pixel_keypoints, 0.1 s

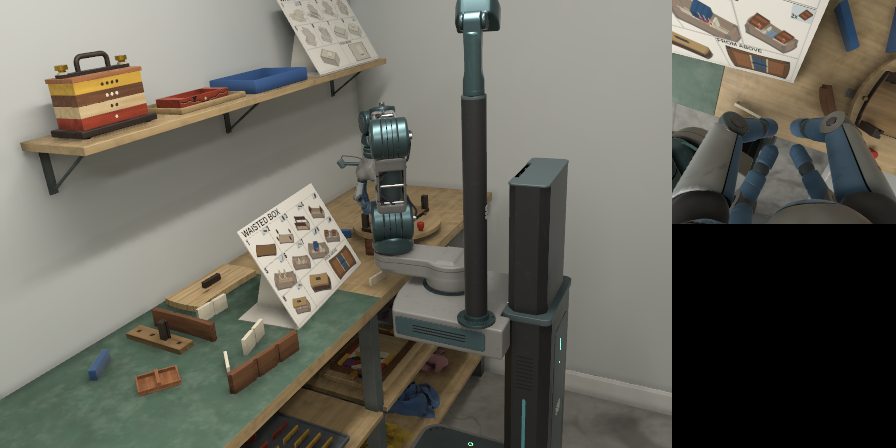R 114 -50 1862, 3 93 36, 83 -22 51, 28, tips 0 -23 158, 23 0 157, 0 24 157, -24 0 157. Base. Camera 817, -9 -93 -35

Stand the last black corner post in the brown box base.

R526426474522486473531481474t500500500i500500500m500500500r500500500 B500500500
